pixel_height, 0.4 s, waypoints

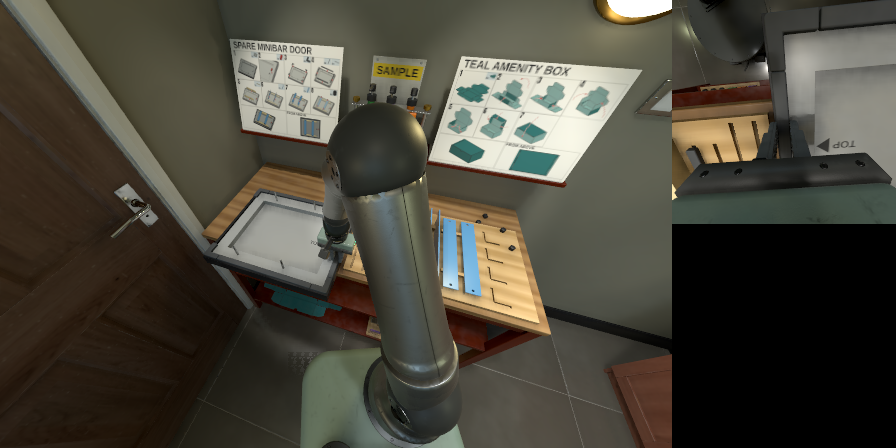R 3 647 412, 1 100 1, -95 0 31, 17. Base. Camera 697, 0 75 66, 100 0 0

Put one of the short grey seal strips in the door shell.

R336257049500500501510 B500500500
